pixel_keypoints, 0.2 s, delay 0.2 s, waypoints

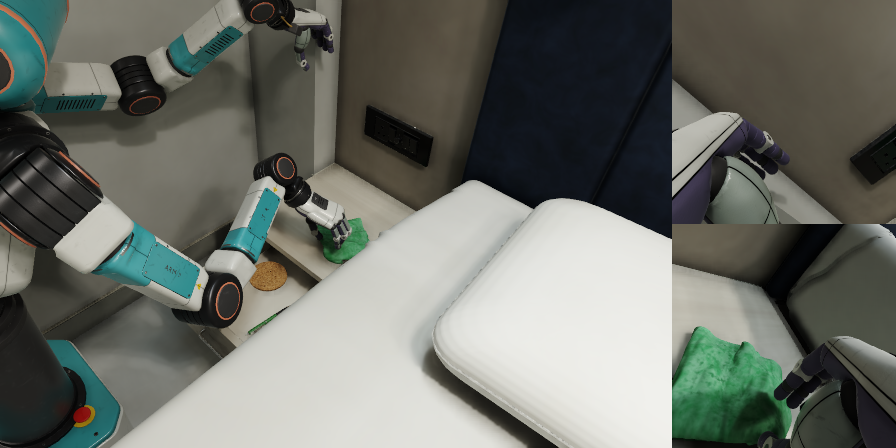R -15 29 1222, 4 74 68, 99 7 -14, 32, tips 15 24 121, 21 70 123, 4 72 123, -12 72 120, -28 73 107. L -42 -381 1165, 14 58 80, -67 65 -35, 60, tips 15 -10 122, 21 -85 123, 4 -85 123, -12 -86 120, -27 -87 105. Camera 1035, 4 -73 -69

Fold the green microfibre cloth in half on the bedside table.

R489470514484525513502526515t500499500i500502500m500499499r500500500l501498500 L471176500469261501491235499t500501500i500501500m500500500r500500500l500500500
